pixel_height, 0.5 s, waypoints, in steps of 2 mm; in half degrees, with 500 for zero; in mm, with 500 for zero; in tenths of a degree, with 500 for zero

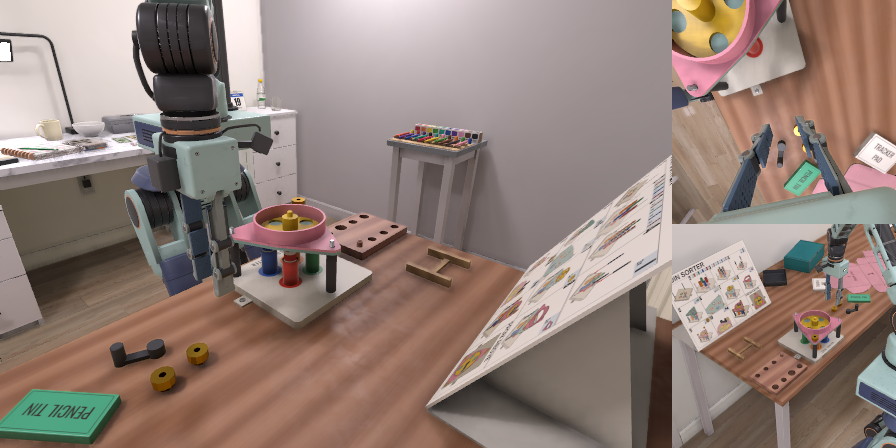R -162 263 428, 0 100 1, 72 1 -69, 43. Base. Camera 1153, 1 40 91, 100 -2 0

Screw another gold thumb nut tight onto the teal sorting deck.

R191327418498501500500 B500500500
